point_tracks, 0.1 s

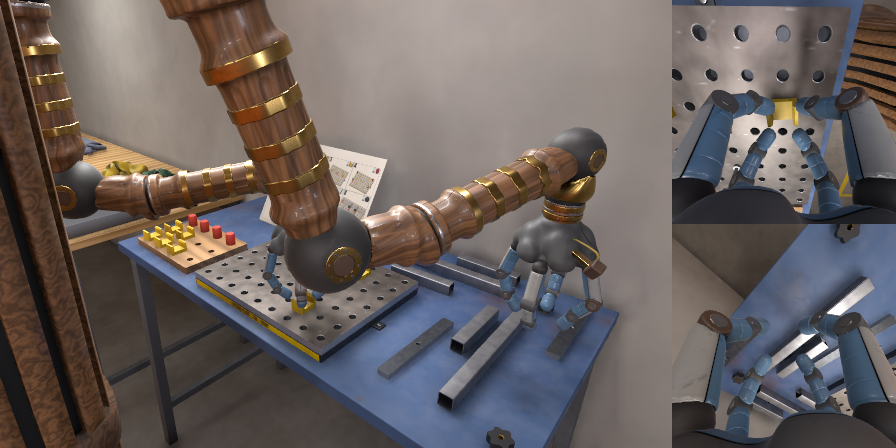R 359 154 790, -1 92 39, -74 -27 61, 59, tips 0 -40 179, 39 0 179, 0 40 179, -40 0 179. L -75 150 984, 0 92 39, 6 39 -92, 45, tips 0 34 176, 31 1 176, -1 -31 175, -31 0 175. Base. Camera 1454, 1 -92 -39
0: (552.5, 249.2, 0.743)
1: (562.3, 319.3, 0.766)
2: (516.3, 301.6, 0.814)
3: (0.000, -0.040, 0.179)
4: (0.039, 0.000, 0.179)
5: (0.000, 0.040, 0.179)
6: (-0.040, 0.000, 0.179)
10: (299.4, 242.1, 0.936)
11: (300.8, 299.6, 0.954)
12: (301.1, 283.7, 1.014)
13: (0.000, 0.034, 0.176)
14: (0.031, 0.001, 0.176)
15: (-0.001, -0.031, 0.175)
16: (-0.031, 0.000, 0.175)
base: (0.000, 0.000, 0.000)

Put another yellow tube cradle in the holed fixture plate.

0: (552.3, 249.1, 0.743)
1: (562.2, 319.2, 0.766)
2: (516.1, 301.5, 0.814)
4: (0.040, 0.000, 0.179)
10: (290.8, 232.2, 0.945)
11: (292.1, 291.4, 0.954)
12: (293.1, 272.5, 1.029)
13: (0.000, 0.040, 0.179)
14: (0.043, -0.001, 0.180)
15: (0.000, -0.041, 0.179)
16: (-0.041, 0.000, 0.179)
